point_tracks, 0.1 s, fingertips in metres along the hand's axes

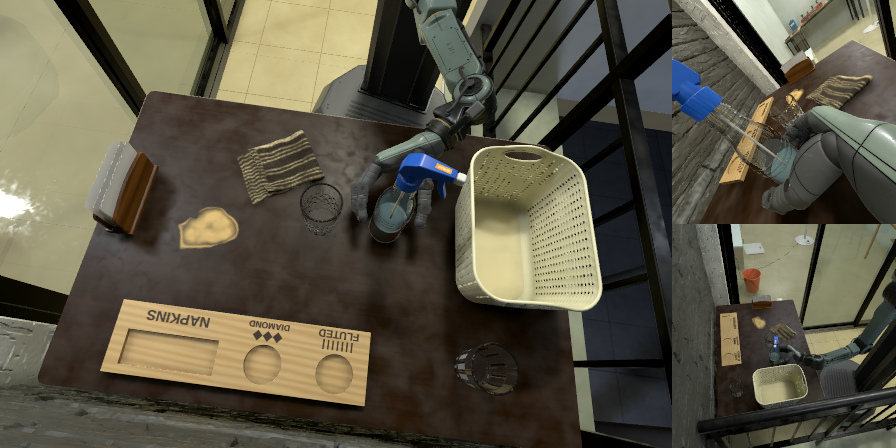R 100 -15 667, -13 99 -5, -98 -12 18, 85, tips 19 5 149, 27 107 150, 5 111 150, -16 114 146. Base. Camera 1401, 6 -36 -93
0: (398.6, 149.3, 0.673)
1: (419.9, 217.9, 0.657)
2: (361.5, 211.0, 0.676)
3 thumb: (0.019, 0.005, 0.149)
4 index: (0.027, 0.107, 0.150)
5 middle: (0.005, 0.111, 0.150)
6 ring: (-0.016, 0.114, 0.146)
base: (0.000, 0.000, 0.000)

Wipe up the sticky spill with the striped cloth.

0: (398.7, 149.3, 0.672)
1: (420.1, 218.0, 0.657)
2: (361.4, 211.0, 0.676)
3 thumb: (0.019, 0.004, 0.149)
4 index: (0.027, 0.108, 0.150)
5 middle: (0.005, 0.109, 0.150)
6 ring: (-0.016, 0.110, 0.146)
